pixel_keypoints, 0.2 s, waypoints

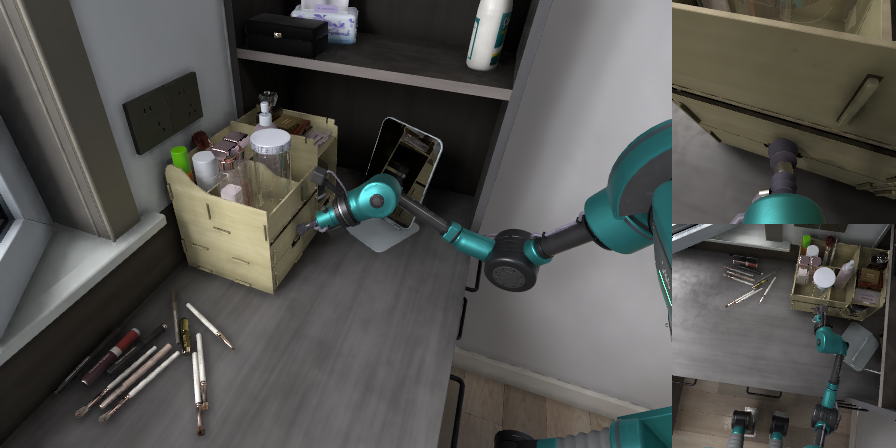R -77 12 828, -86 35 37, -3 -77 64, 40. Camera 611, 3 -79 -62

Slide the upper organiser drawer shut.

R516476497
